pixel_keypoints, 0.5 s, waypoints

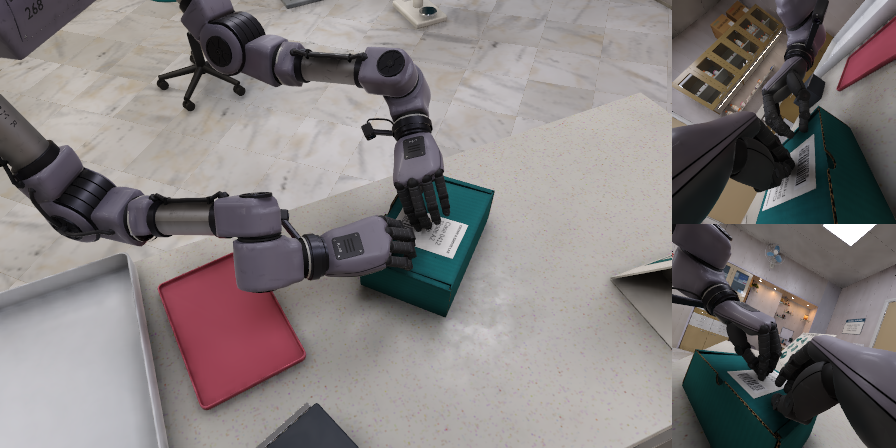R 91 32 807, 60 19 78, 76 -44 -48, 10, tips 17 37 123, 22 62 126, 5 61 125, -12 61 122, -31 63 110. L 139 -5 840, 31 89 33, 24 -40 88, 0, tips 13 -48 122, 21 -52 126, 5 -52 126, -11 -51 122, -29 -52 110. Base. Camera 1487, -6 -65 -75

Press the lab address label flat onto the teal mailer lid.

R512512507543541511567523501t493484503i500500500l500500500 L550388516568485520564494517t503492496i499509496m500505497r500499500l500500500 B500500500
